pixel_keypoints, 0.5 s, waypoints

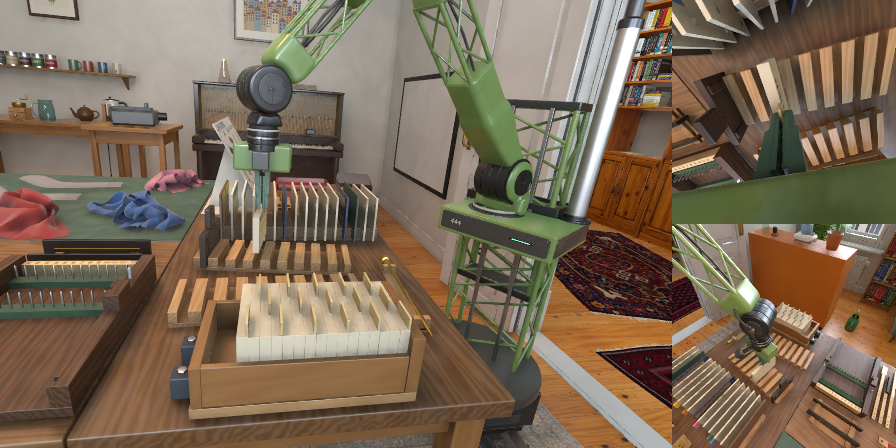R -156 -29 778, -7 95 31, 100 5 8, 2. Base. Camera 346, 7 -95 -31

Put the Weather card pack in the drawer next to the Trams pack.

R423350366418449373426450373 B500500500
